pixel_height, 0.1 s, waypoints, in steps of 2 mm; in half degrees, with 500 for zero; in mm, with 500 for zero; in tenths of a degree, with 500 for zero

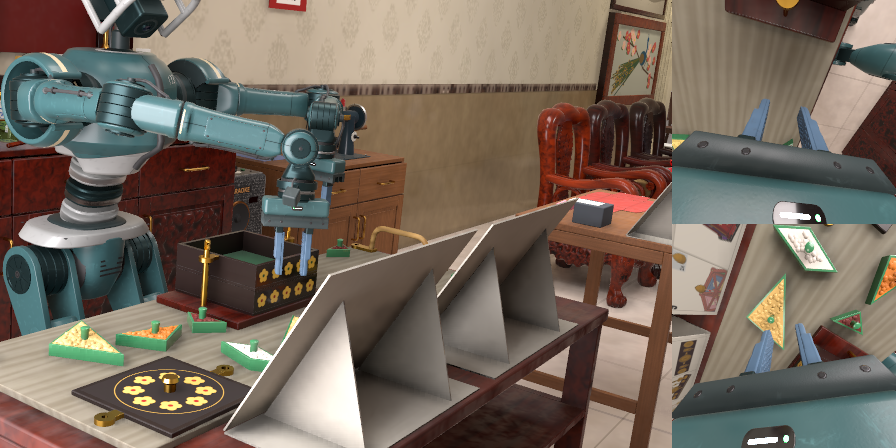R -39 417 1494, 1 100 -8, -99 0 -16, 32. L -11 404 1926, -1 100 0, -83 -1 56, 40. Base. Camera 1406, 2 22 98, 100 -9 0

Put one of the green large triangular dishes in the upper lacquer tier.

R305289475500500499500 L338208501500499499500 B500500500
